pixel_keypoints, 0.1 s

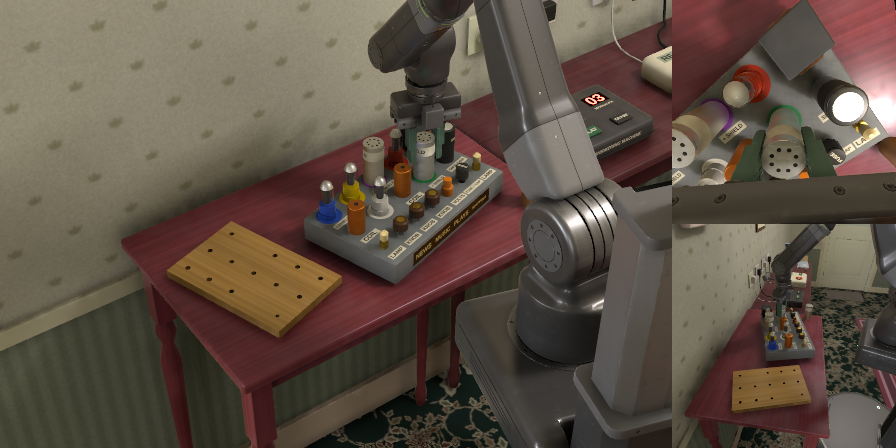R 153 -124 1936, 3 78 63, 96 -20 21, 35. Camera 2025, -3 -78 -63

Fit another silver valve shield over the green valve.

R588309502574400502599392502
